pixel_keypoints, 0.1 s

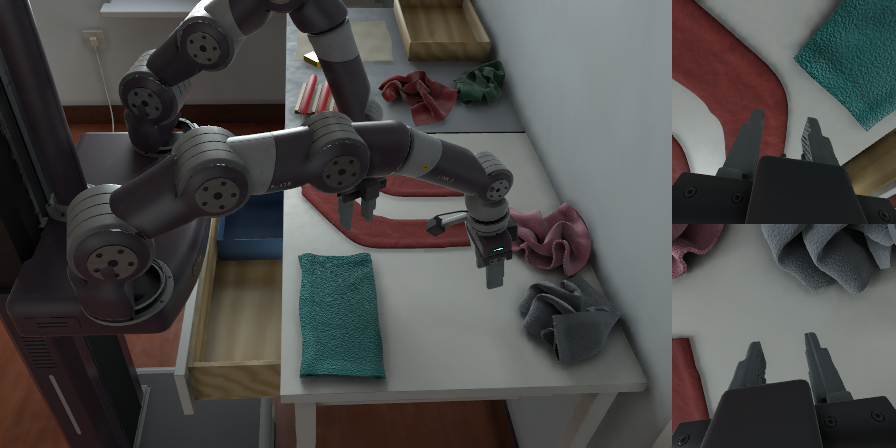R 277 85 1119, 19 71 68, 17 66 -73, 42. L 40 -12 1221, -3 74 67, -84 34 -42, 41. Base. Camera 1015, 2 -74 -67

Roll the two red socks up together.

R655497510654548509663584509 L524412507508492506533475507 B500500500
